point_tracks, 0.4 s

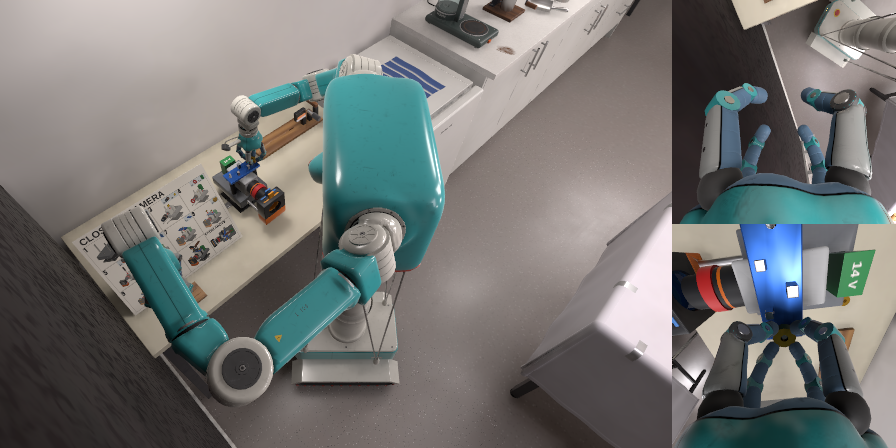R -288 -226 1432, -8 54 84, 10 -83 55, 22, tips 0 -18 123, 18 0 124, 0 18 123, -17 0 123. L -345 133 862, -4 56 83, 28 -79 55, 53, tips 0 33 123, 33 0 123, 0 -33 123, -33 0 123. Base. Camera 2064, 4 -56 -83
0: (247.8, 131.9, 1.331)
1: (249.9, 161.8, 1.420)
2: (252.4, 152.6, 1.443)
3: (0.000, -0.018, 0.123)
4: (0.018, 0.000, 0.124)
5: (0.000, 0.018, 0.123)
6: (-0.017, 0.000, 0.123)
10: (149.3, 258.8, 0.763)
11: (177.0, 272.2, 0.882)
12: (159.3, 302.9, 0.842)
13: (0.000, 0.033, 0.123)
14: (0.033, 0.000, 0.123)
15: (0.000, -0.033, 0.123)
16: (-0.033, 0.000, 0.123)
base: (0.000, 0.000, 0.000)

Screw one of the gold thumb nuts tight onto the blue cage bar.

0: (247.8, 132.1, 1.332)
1: (249.8, 162.6, 1.419)
2: (252.6, 152.1, 1.445)
3: (0.000, -0.020, 0.123)
4: (0.022, 0.000, 0.123)
5: (0.000, 0.021, 0.123)
6: (-0.020, 0.000, 0.122)
10: (149.2, 258.7, 0.763)
11: (176.9, 272.1, 0.882)
12: (159.2, 302.8, 0.842)
14: (0.032, 0.000, 0.123)
